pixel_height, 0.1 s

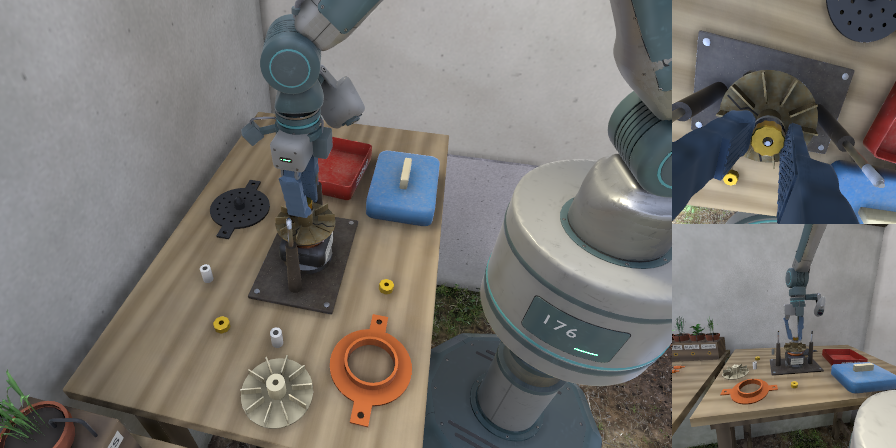R -49 480 566, 2 100 6, 28 -6 96, 26. Base. Camera 620, 0 69 72, 100 0 0

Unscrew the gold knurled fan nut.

R306195141500500500510 B500500500
